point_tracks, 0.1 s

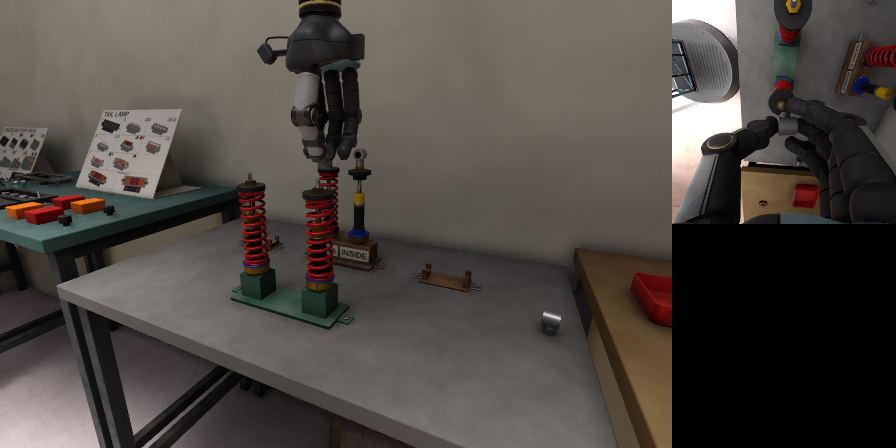R -21 -121 539, 1 95 30, 40 -28 87, 18, tips 0 -18 174, 30 12 176, 0 24 179, -30 13 175. Camera 343, 0 -95 -30
0: (320.2, 61.5, 0.503)
1: (316.4, 146.4, 0.523)
2: (327.0, 144.4, 0.556)
3: (0.000, -0.018, 0.174)
4: (0.030, 0.012, 0.176)
5: (0.000, 0.024, 0.179)
6: (-0.030, 0.013, 0.175)

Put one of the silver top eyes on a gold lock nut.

0: (317.3, 64.5, 0.505)
1: (315.8, 148.8, 0.531)
2: (322.4, 147.4, 0.551)
3: (0.000, -0.010, 0.171)
4: (0.030, 0.013, 0.176)
5: (0.000, 0.009, 0.174)
